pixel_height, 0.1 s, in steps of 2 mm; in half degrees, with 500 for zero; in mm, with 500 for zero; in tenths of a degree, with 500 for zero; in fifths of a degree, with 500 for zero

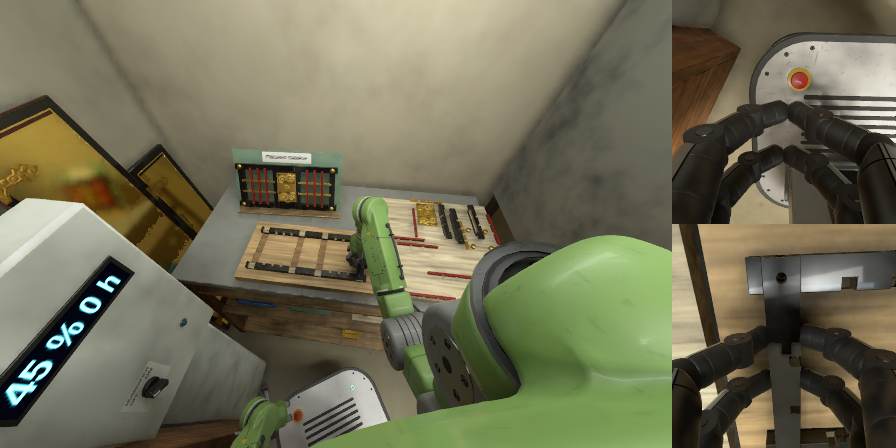R 89 688 400, -1 100 -1, -99 -1 14, 15, tips 18 -15 146, 18 16 146, -18 16 146, -18 -15 146. L -194 1004 -19, 0 100 0, 92 0 38, 0, tips 18 9 146, 18 -4 146, -18 -7 146, -18 6 146. Base. Head -22 50. Camera 1496, 0 77 64, 100 0 0

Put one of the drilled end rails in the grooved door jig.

R360260403501500499485t500521490i500466481m500467482r500534481 Lt500497499i500504499m500504498r500497498 B500500500
